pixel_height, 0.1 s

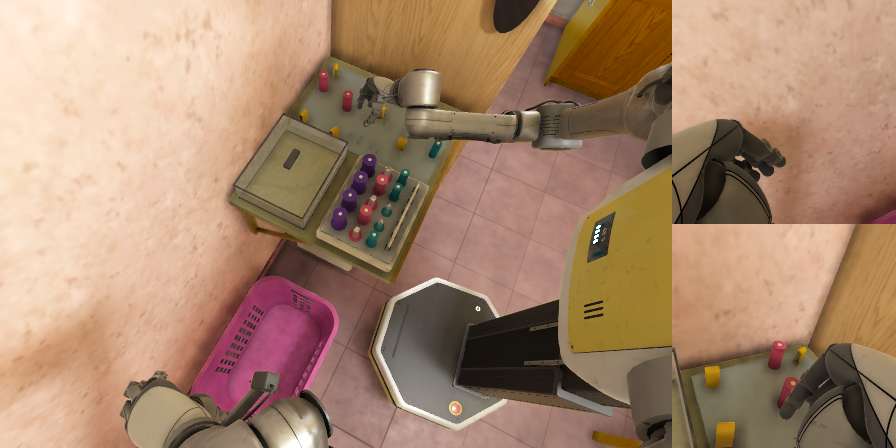R 101 806 649, -32 94 -8, -23 1 97, 25, tips 14 22 134, 16 80 136, 7 47 80, -11 43 71. L -179 570 -39, 0 100 0, 94 0 -35, 104, tips 9 10 133, 25 -112 135, 6 -113 135, -11 -113 131. Base. Camera 950, 3 93 37, 100 -3 0

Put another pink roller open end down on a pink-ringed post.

R357102129501493501501t500500500i500500500m500501499r500500500 L193399380 B500500500
